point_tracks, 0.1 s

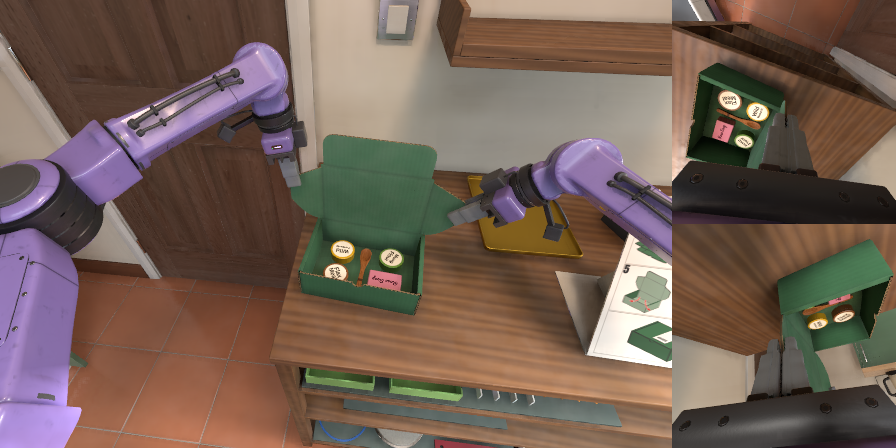R 235 -17 630, -56 31 77, -48 64 -60, 6. L -86 -91 657, 14 67 72, -5 -73 69, 2. Base. Head 12 46. Camera 602, 0 -70 -72
0: (518.5, 190.0, 0.537)
1: (458.5, 209.8, 0.638)
2: (455.0, 218.3, 0.622)
10: (276.0, 124.5, 0.571)
11: (292.5, 174.4, 0.665)
12: (292.1, 181.3, 0.650)
base: (0.000, 0.000, 0.000)
head: (0.208, 0.802)

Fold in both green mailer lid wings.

0: (513.8, 199.4, 0.522)
1: (456.1, 214.9, 0.628)
2: (451.4, 220.7, 0.617)
10: (276.9, 128.6, 0.561)
11: (292.3, 178.4, 0.656)
12: (293.9, 184.5, 0.643)
head: (0.206, 0.802)
